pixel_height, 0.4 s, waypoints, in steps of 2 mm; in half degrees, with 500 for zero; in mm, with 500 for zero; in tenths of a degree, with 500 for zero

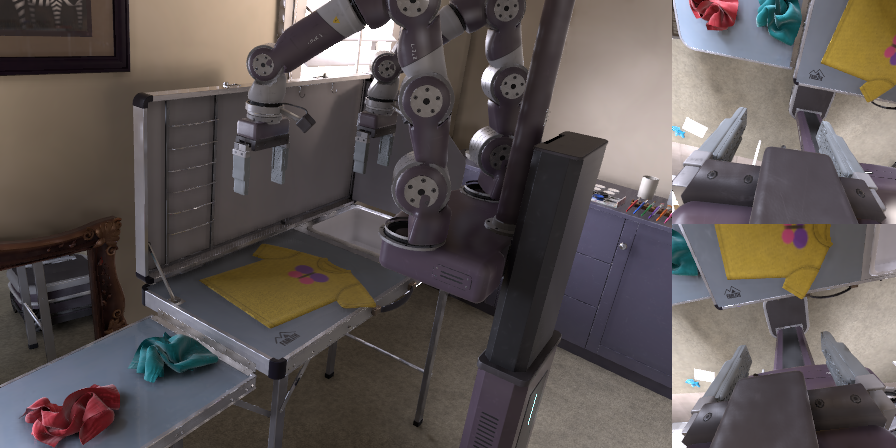R 127 383 1345, 0 100 0, 58 0 82, 94. L -106 368 1086, 0 100 0, 58 0 82, 94. Base. Camera 1580, 4 37 93, 99 -11 0

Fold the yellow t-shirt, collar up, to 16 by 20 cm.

R368181575500499500500 L258203582500502500500 B500500500
